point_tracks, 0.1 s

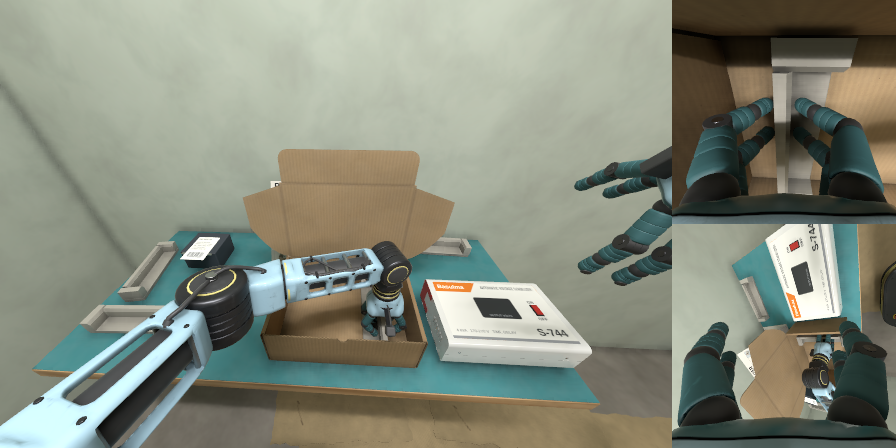R 357 2 298, 3 43 90, -38 84 -39, 112, tips 19 -66 131, 19 66 131, -19 66 131, -19 -66 131. L 116 258 571, 5 82 57, -100 1 8, 21, tips 19 19 131, 19 -19 131, -19 -19 131, -19 18 131. Base. Head 3 34. Camera 571, 0 -82 -57
0: (752.3, 163.7, 0.190)
1: (599.3, 186.1, 0.324)
2: (607.9, 269.8, 0.272)
3: (0.019, -0.066, 0.131)
4: (0.019, 0.066, 0.131)
5: (-0.019, 0.066, 0.131)
6: (-0.019, -0.066, 0.131)
10: (384.2, 294.2, 0.503)
11: (372.5, 324.0, 0.573)
12: (388.8, 324.4, 0.570)
13: (0.019, 0.019, 0.131)
14: (0.019, -0.019, 0.131)
15: (-0.019, -0.019, 0.131)
16: (-0.019, 0.018, 0.131)
base: (0.000, 0.000, 0.000)
head: (0.049, 0.601)

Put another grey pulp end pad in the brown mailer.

0: (752.4, 163.6, 0.190)
1: (599.2, 186.0, 0.323)
2: (607.9, 269.8, 0.272)
10: (384.3, 294.2, 0.502)
11: (371.9, 323.9, 0.573)
12: (389.5, 324.4, 0.569)
13: (0.019, 0.021, 0.131)
14: (0.019, -0.020, 0.131)
15: (-0.019, -0.020, 0.131)
16: (-0.019, 0.020, 0.131)
base: (0.000, 0.000, 0.001)
head: (0.052, 0.601)
